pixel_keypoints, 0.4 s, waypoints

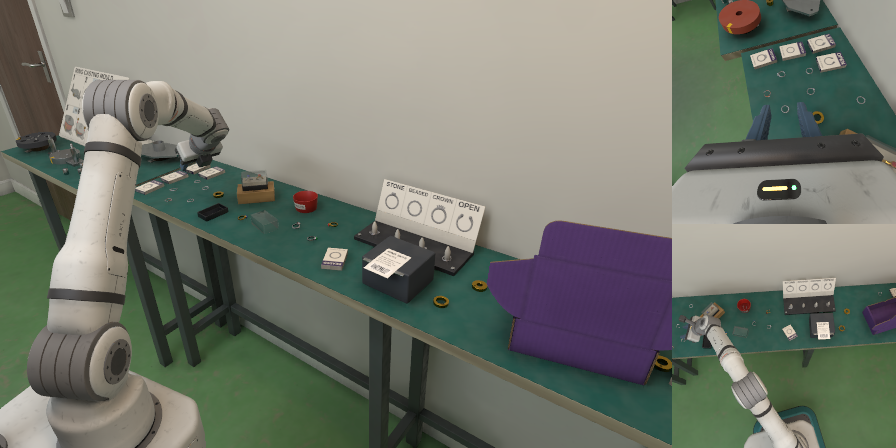R -411 -171 1339, -47 31 83, 76 -34 56, 38. Base. Camera 1442, -3 -87 -50

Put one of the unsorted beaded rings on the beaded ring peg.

R364387510345419509364410509
